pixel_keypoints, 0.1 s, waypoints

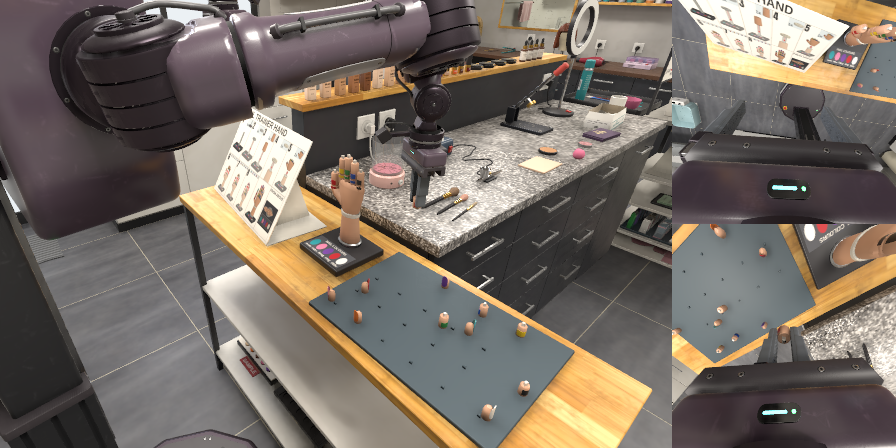R 175 -54 860, -1 86 50, -24 -49 84, 17. L -243 -359 925, -1 86 50, 71 36 -61, 110. Base. Camera 1437, 1 -86 -51

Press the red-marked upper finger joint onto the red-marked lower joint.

R566349519562433526561427509 L387180499411273499380262499 B500500500
